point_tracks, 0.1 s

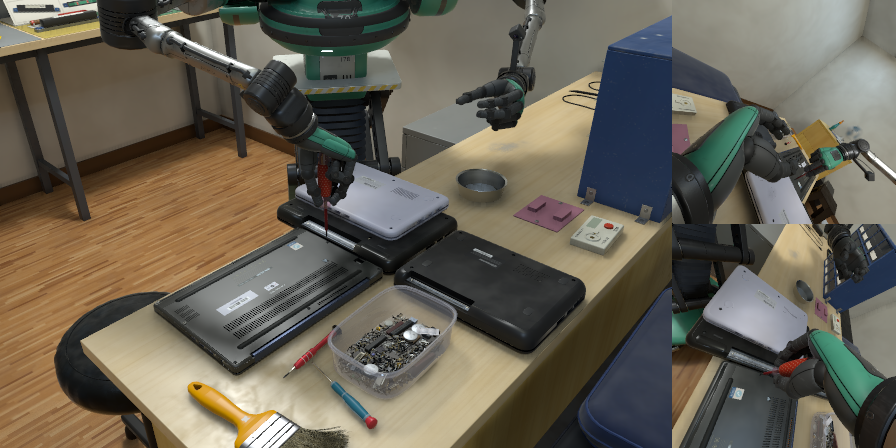R -17 -45 1006, 0 91 41, 82 -23 52, 9, tips 15 33 124, 24 58 125, 6 57 125, -10 43 56, -22 42 51. L 247 -215 1085, -89 27 -38, -46 -42 78, 42, tips 15 -18 124, 23 -75 126, 6 -75 125, -10 -40 66, -21 -39 60. Base. Camera 584, -2 -86 -51
0: (324.6, 125.5, 0.957)
1: (317.4, 197.7, 0.998)
2: (332.1, 194.1, 1.014)
3: (0.015, 0.033, 0.124)
4: (0.024, 0.058, 0.125)
5: (0.006, 0.057, 0.125)
6: (-0.010, 0.043, 0.056)
7: (-0.022, 0.042, 0.051)
10: (524.1, 90.6, 1.130)
11: (462.0, 98.8, 1.109)
12: (484.0, 107.9, 1.060)
13: (0.015, -0.018, 0.124)
14: (0.023, -0.075, 0.126)
15: (0.006, -0.075, 0.125)
16: (-0.010, -0.040, 0.066)
17: (-0.021, -0.039, 0.060)
base: (0.000, 0.000, 0.000)

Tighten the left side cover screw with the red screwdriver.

0: (321.3, 126.4, 0.957)
1: (322.3, 198.8, 0.999)
2: (328.5, 194.5, 1.015)
3: (0.016, 0.049, 0.119)
4: (0.022, 0.049, 0.122)
5: (0.006, 0.052, 0.123)
6: (-0.010, 0.044, 0.056)
7: (-0.021, 0.042, 0.050)
10: (524.1, 90.6, 1.130)
11: (462.0, 98.8, 1.109)
12: (484.1, 107.9, 1.060)
13: (0.015, -0.018, 0.125)
16: (-0.010, -0.041, 0.066)
